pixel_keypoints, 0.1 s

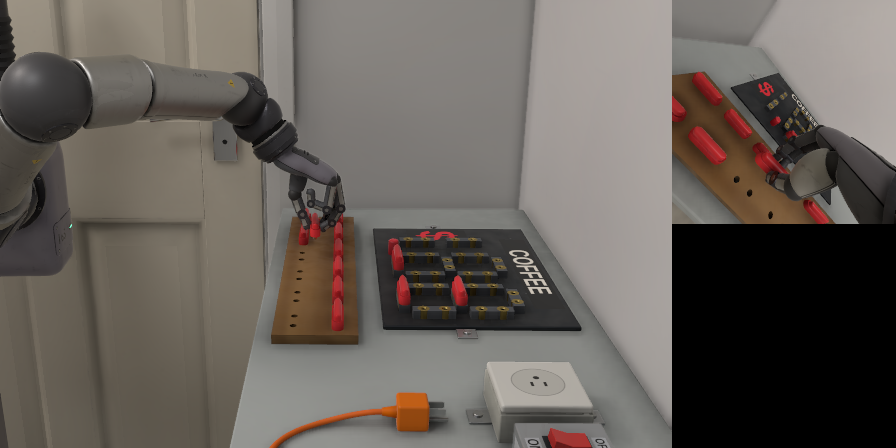R -28 -3 1147, 0 94 33, 100 0 -1, 9, tips 12 28 104, 20 48 105, 6 49 105, -8 34 50. Base. Camera 426, 0 -94 -33

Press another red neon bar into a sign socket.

R520367490512493490526493489t502518493i498490496m499491496r500501498
